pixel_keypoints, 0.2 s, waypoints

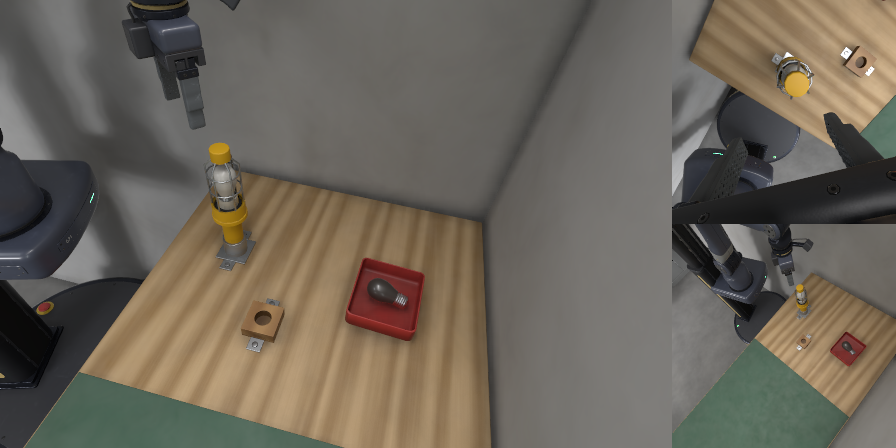R -215 -169 549, -7 69 72, 60 61 -53, 80. Camera 604, 7 -69 -72

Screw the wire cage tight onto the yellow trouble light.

done
